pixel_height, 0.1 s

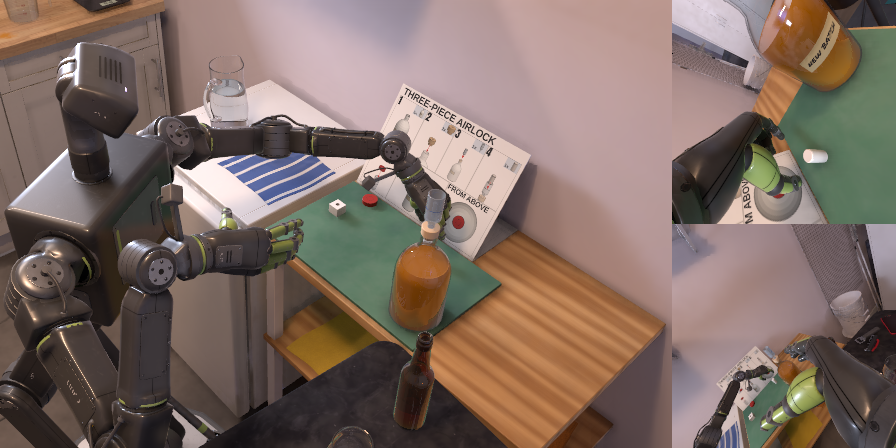R -77 770 889, 21 32 93, 98 1 -22, 96, tips 15 -12 123, 21 106 124, 4 106 125, -13 107 122, -28 104 102. L 296 1159 1341, 31 93 18, -54 1 84, 41, tips 15 -8 125, 15 -85 125, 6 -43 74, -10 -41 66, -21 -39 59. Base. Camera 1266, 4 66 75, 100 -5 0

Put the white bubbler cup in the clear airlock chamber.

R261219495500500500500 L430227101500500500491t500489500i500512500m500500500r500500500l500500500 B500500500
